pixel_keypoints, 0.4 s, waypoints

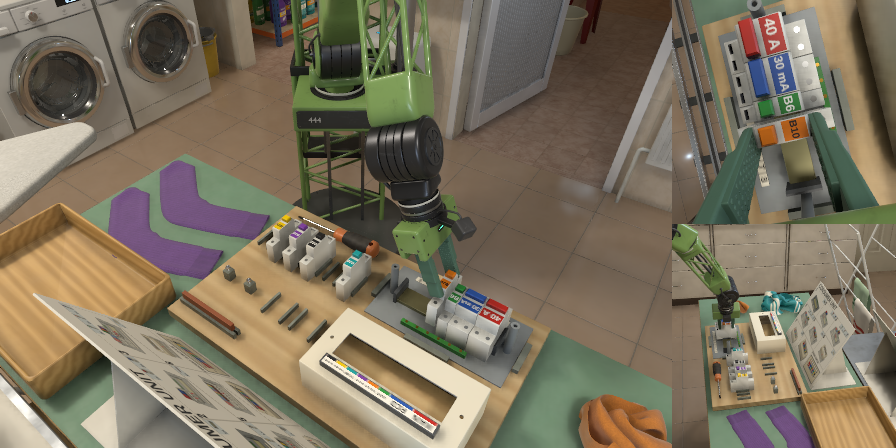R 178 99 810, 33 84 42, -61 53 -59, 43. Base. Camera 720, -3 -75 -66

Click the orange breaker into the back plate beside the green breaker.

R589513518615588513599618521 B500500500
